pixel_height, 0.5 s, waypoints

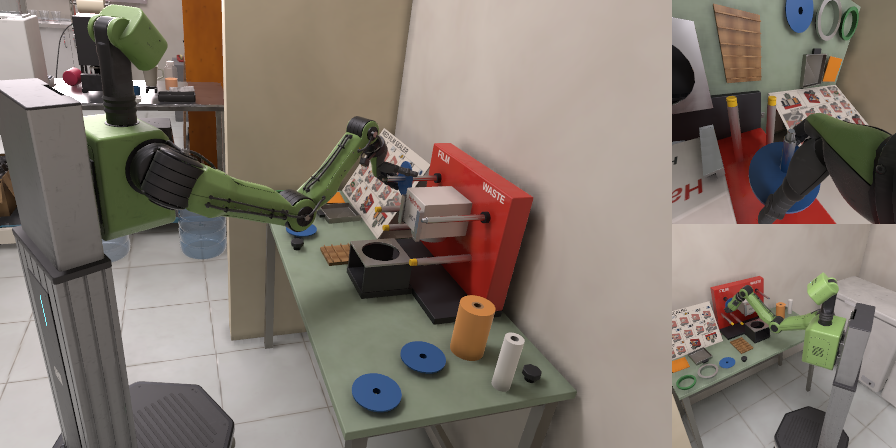R 241 512 1354, 91 41 1, -30 63 71, 96, tips 16 -11 123, 21 102 125, 4 103 125, -12 98 121. Base. Camera 775, 3 44 90, 100 -8 0

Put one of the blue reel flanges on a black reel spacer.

R421178264497502501488t498508502i500497501m500495500r500497501 B500500500
